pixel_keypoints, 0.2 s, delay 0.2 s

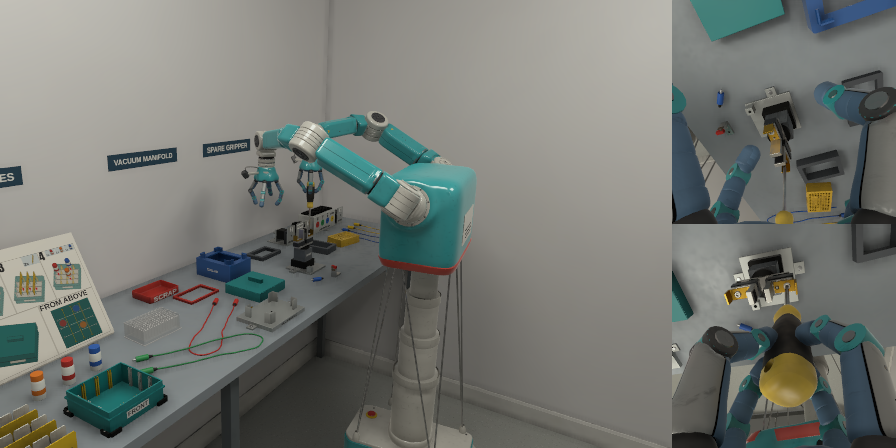R -99 -128 1910, -5 96 26, 99 3 10, 23, tips 0 -15 123, 20 0 122, 0 21 122, -18 0 122. L -245 -78 1783, -4 96 27, -100 -5 3, 60, tips 0 37 123, 95 0 110, 0 -36 123, -93 0 111. Base. Camera 1549, 4 -96 -27

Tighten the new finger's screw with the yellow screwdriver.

R474402500471448508476450495t503530478i458499463m509460469r535499472 L430415500418465500443466500t500500500i501500499m500500500r497500497 B500500500
